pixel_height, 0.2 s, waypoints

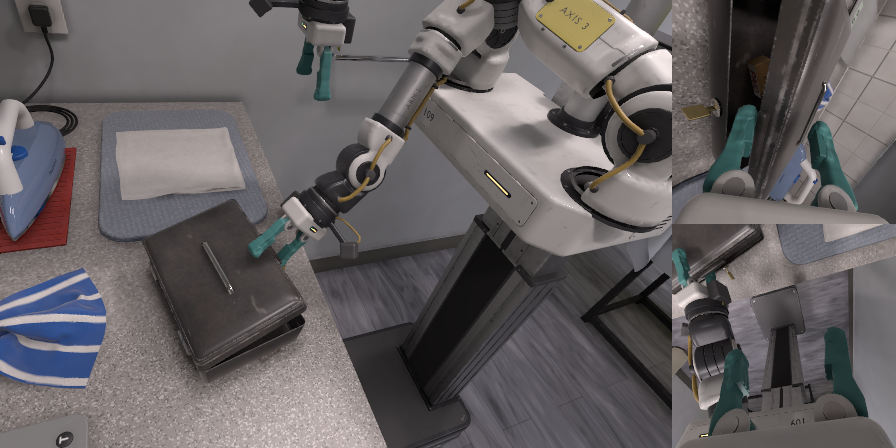R 12 258 598, 0 100 0, -36 0 93, 72. L -19 467 419, -62 66 -42, -55 -75 -37, 49. Camera 584, 12 67 73, 98 -18 0

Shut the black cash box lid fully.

R312079325500500500500 L272257100499500502499
